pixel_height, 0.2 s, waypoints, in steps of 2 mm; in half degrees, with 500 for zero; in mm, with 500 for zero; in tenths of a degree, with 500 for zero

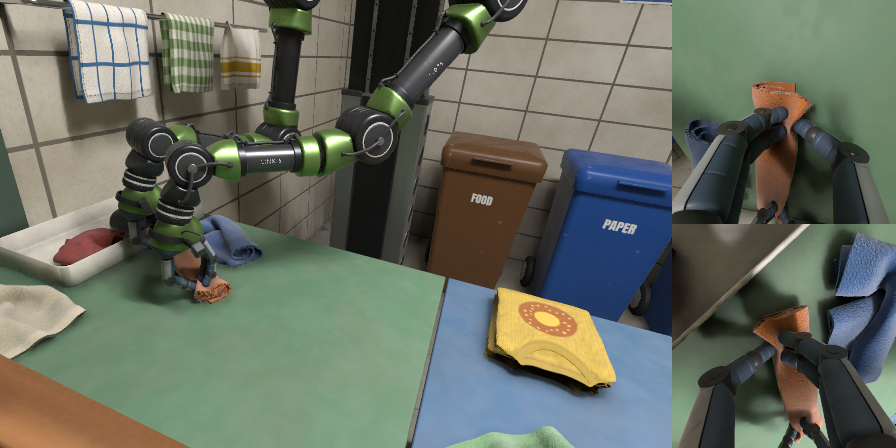R -349 435 753, 25 95 18, 77 -31 56, 4, tips 0 -18 145, 12 2 146, -12 2 145. L -231 437 625, 23 95 21, -70 31 -65, 5, tips 0 19 145, 12 -4 146, -12 -3 146. Base. Camera 1273, 4 43 90, 100 -8 0

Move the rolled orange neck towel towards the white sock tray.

R165243418500500500496t500510496i500491496m500494498 L199279417500500500495t500489496i500509496m500508496 B500500500
